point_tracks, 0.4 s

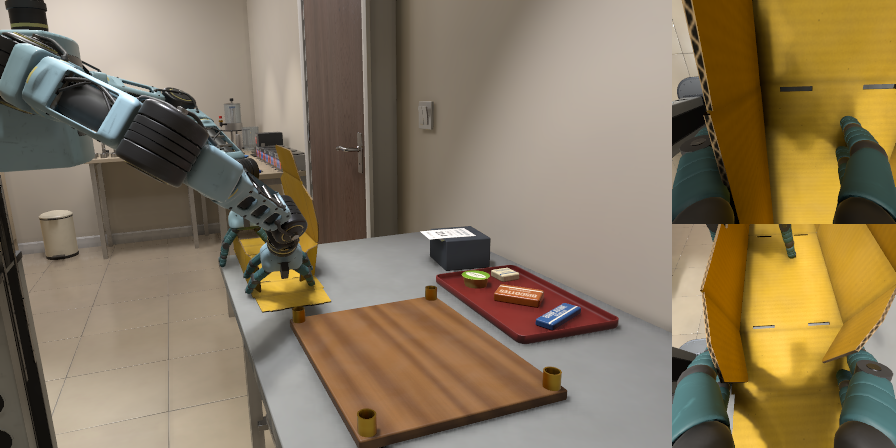R -123 117 1105, -13 57 81, 97 -9 22, 112, tips 19 -67 131, 19 70 130, -19 68 130, -19 -68 130. L -228 86 1313, 3 97 24, 97 -9 24, 112, tips 18 67 131, 19 -66 132, -19 -66 131, -19 68 131. Base. Camera 401, -4 -97 -24
0: (280.8, 247.6, 1.008)
1: (247.8, 280.5, 1.091)
2: (308.0, 273.4, 1.120)
3: (0.019, -0.067, 0.131)
4: (0.019, 0.070, 0.130)
5: (-0.019, 0.068, 0.130)
6: (-0.019, -0.068, 0.130)
10: (243.6, 210.9, 1.284)
11: (272.4, 253.4, 1.329)
12: (221.1, 258.8, 1.297)
13: (0.018, 0.067, 0.131)
14: (0.019, -0.066, 0.132)
15: (-0.019, -0.066, 0.131)
16: (-0.019, 0.068, 0.131)
base: (0.000, 0.000, 0.000)

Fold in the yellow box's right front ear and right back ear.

0: (281.4, 248.1, 1.009)
1: (250.9, 280.6, 1.092)
2: (306.1, 274.2, 1.119)
3: (0.019, -0.064, 0.132)
4: (0.019, 0.062, 0.132)
5: (-0.019, 0.067, 0.131)
6: (-0.019, -0.066, 0.132)
10: (244.8, 214.2, 1.287)
11: (269.3, 258.2, 1.329)
12: (221.9, 260.8, 1.300)
13: (0.016, 0.060, 0.133)
16: (-0.019, 0.057, 0.134)
